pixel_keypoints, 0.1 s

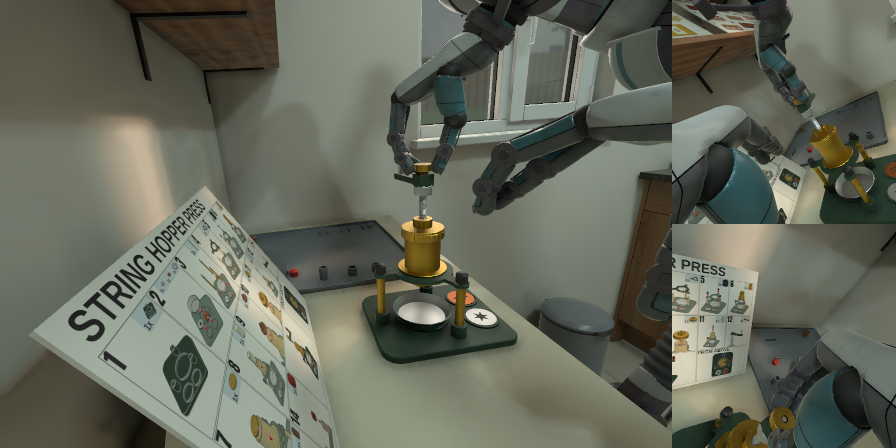R 136 -95 461, 7 96 29, -80 -12 59, 19, tips 21 38 153, 33 79 154, 9 78 154. L 205 15 268, -20 77 61, 57 60 -56, 119, tips 21 14 152, 30 -130 154, 6 -130 154. Base. Camera 344, -7 -95 -30

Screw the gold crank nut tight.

R589277494593406502581406495t502512497i499494498m500495498 L851319499819609500660458499t500500500i500500500m500500500 B500500500
